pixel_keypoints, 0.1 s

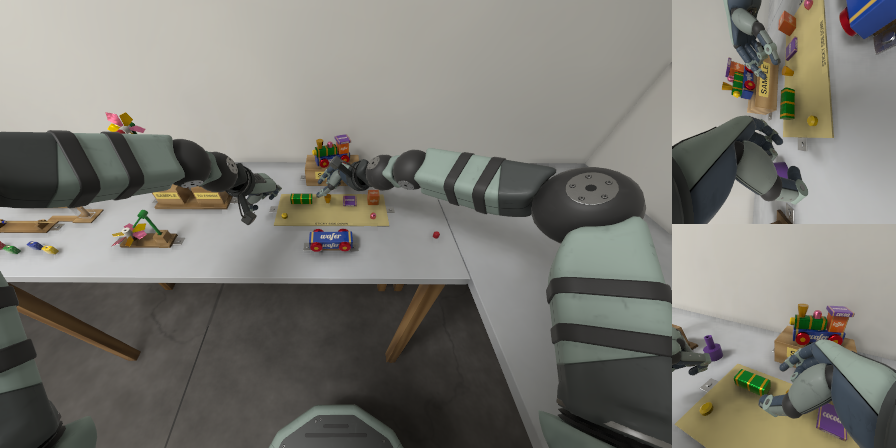R -40 -96 641, -72 47 51, 0 -73 68, 26, tips 13 12 105, 12 66 105, 6 37 62, -8 34 55. L -186 -50 629, -26 49 83, -64 55 -53, 22, tips 14 -15 90, 13 -64 91, 5 -37 62, -8 -34 55. Base. Head 0 47. Camera 472, 0 -68 -73

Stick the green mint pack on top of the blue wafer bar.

R518402523482450517483433517t500500500i500500500m500500500r500500500 L428423500421475503432464497t500500500i500500500m500500500r500500499
